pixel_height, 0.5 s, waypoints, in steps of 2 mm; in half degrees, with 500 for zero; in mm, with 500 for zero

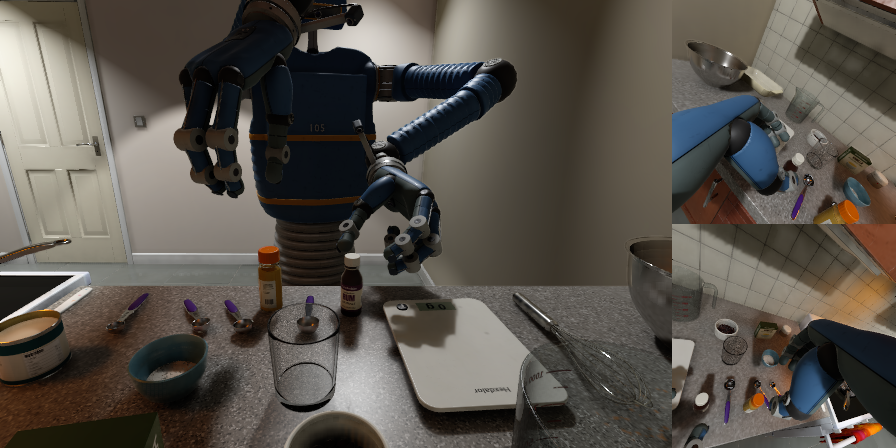R -122 74 483, -1 100 0, -47 0 -88, 75, tips 27 24 198, 41 125 199, 11 125 199, -18 65 107. L 61 203 519, -55 50 -67, -77 0 63, 71, tips 27 -26 198, 42 -123 200, 11 -123 200, -18 -65 107. Camera 1214, 0 30 95, 100 -1 0

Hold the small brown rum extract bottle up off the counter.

R251172570500500500501t500500500i500500500m500500500r500500500 L358272488500500500485t500493500i500509500m500510500r500500500
